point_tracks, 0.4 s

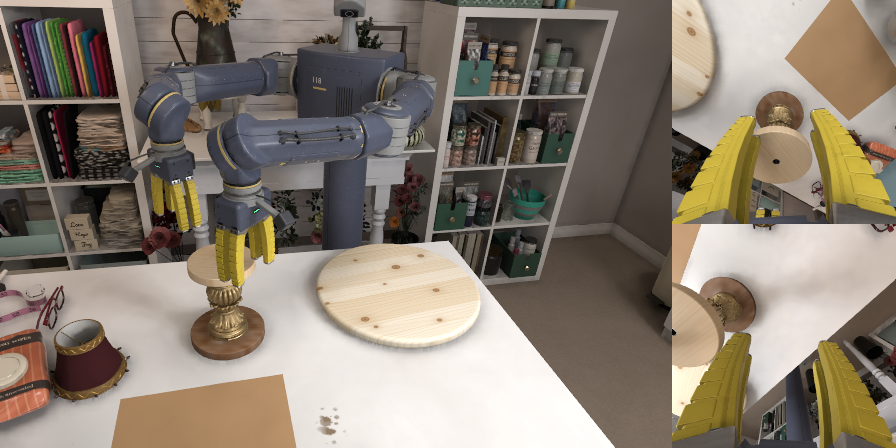R -344 -11 1016, -4 88 47, -71 -36 60, 80. L -163 82 866, -4 88 48, -49 40 -77, 67. Camera 710, 4 -88 -48
0: (169.7, 165.9, 0.959)
1: (188.9, 226.1, 0.986)
2: (165.2, 209.8, 1.046)
10: (243.1, 209.7, 0.808)
11: (231.3, 279.2, 0.832)
12: (261.1, 256.7, 0.900)

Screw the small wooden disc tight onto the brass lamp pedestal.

0: (149.6, 148.4, 0.999)
1: (168.7, 206.5, 1.027)
2: (147.2, 192.0, 1.087)
10: (238.4, 206.1, 0.817)
11: (244.0, 276.7, 0.838)
12: (240.8, 251.6, 0.911)
